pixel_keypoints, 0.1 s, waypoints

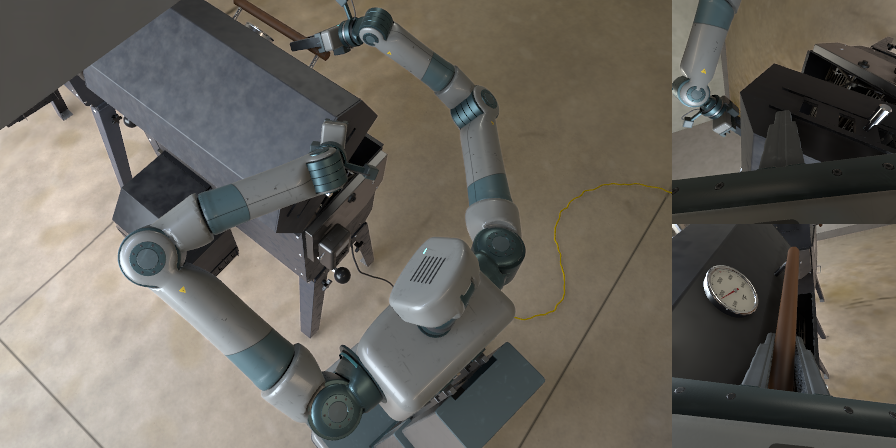R -101 -494 1374, -76 -7 64, 59 -50 64, 27. L 8 -201 1149, 11 -40 91, -11 90 41, 0. Camera 2349, 2 -44 -90

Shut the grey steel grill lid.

R497226517463238522468234510 L496378523500364521501351521
